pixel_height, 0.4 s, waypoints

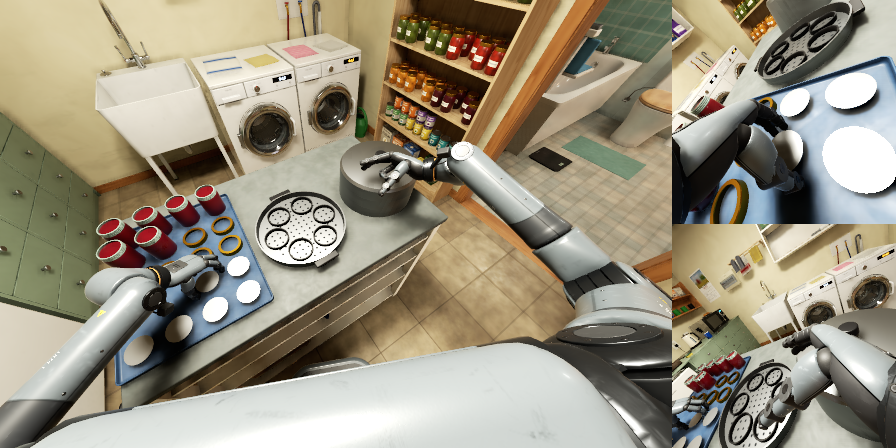R 107 437 484, -86 42 -29, -32 0 95, 96, tips 17 -13 122, 29 106 123, 6 107 125, -13 40 67. L -373 624 250, 1 100 1, -39 1 -92, 74, tips 17 -1 123, 28 -92 125, 6 -91 124, -13 -41 67. Camera 643, 0 81 59, 100 0 0

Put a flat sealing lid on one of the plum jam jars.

R372177206501500499500t500500500i500500500m500500500r500500499 L206280026500500502501t500500500i500500500m500499500r500501500
